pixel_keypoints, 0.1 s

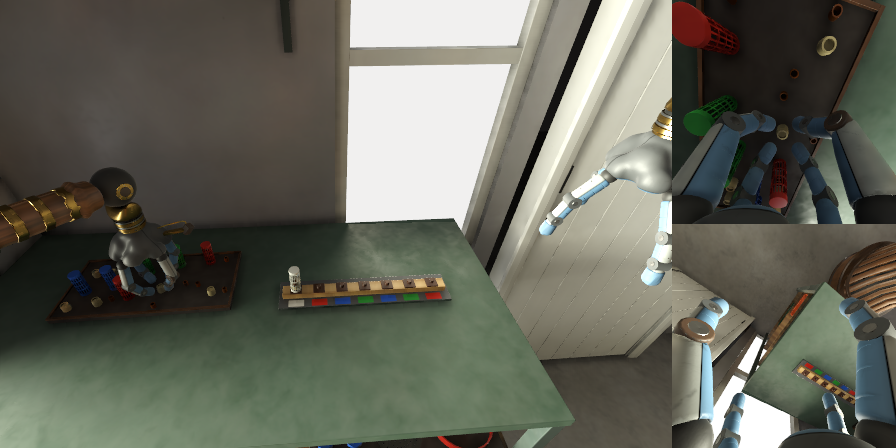R 498 12 585, 0 80 61, -99 -6 8, 195, tips 0 -110 179, 109 0 179, 0 109 179, -109 0 179. L -460 150 844, 0 80 60, 91 25 -34, 40, tips 0 30 179, 30 0 179, 0 -30 179, -30 0 179. Base. Camera 679, 0 -79 -61

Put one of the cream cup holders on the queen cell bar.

R812420500837514500711503500 L307533502333591500314579503t500500500i500500500m500500500r500500500 B500500500
